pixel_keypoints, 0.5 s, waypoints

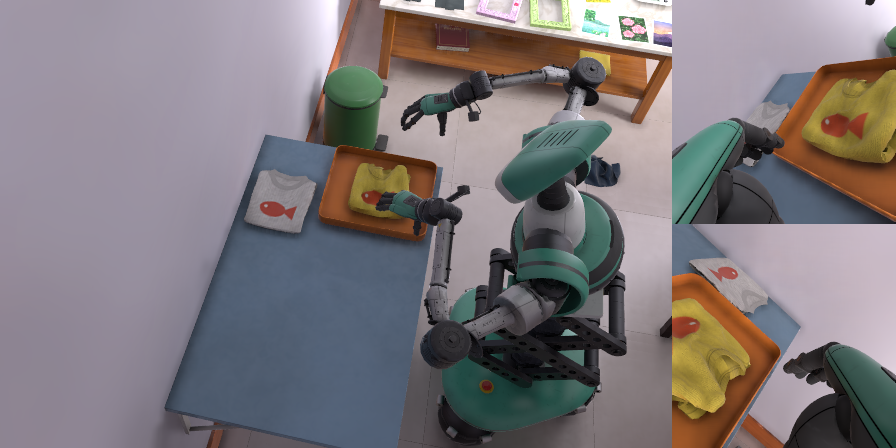R 259 -281 2108, -22 56 80, -98 -16 -15, 96, tips 15 -12 123, 21 103 125, 3 107 125, -13 107 122, -28 104 102. L 177 -20 1920, -15 46 87, 67 70 -25, 96, tips 15 12 123, 21 -104 125, 4 -107 125, -12 -107 122, -27 -102 104. Base. Camera 1705, 4 -58 -81

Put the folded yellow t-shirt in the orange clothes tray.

R598315501604363500567352501t500500501i500503499m500500500r500500500l500500500 L575454501579511500549466501t500500500i500498500m500500500r500500500l500498499 B500500500
